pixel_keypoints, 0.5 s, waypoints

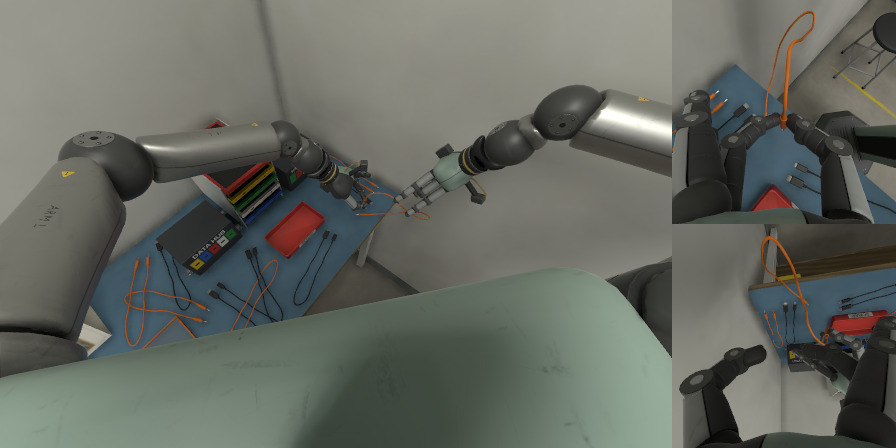R 233 -106 642, -31 15 94, -69 65 -33, 37, tips 0 -28 130, 23 99 133, 0 26 131, -23 99 132. L 80 -72 723, 64 38 67, -1 88 -48, 3, tips 0 11 145, 23 -86 142, 0 -10 147, -23 -86 142. Base. Camera 755, 0 -48 -88

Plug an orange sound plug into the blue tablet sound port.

R649401430613419446600442439t500498499i500503497m500501500r500503497 L500433500526466503525460497t500485493i500500500m500523488r500500500 B500500500
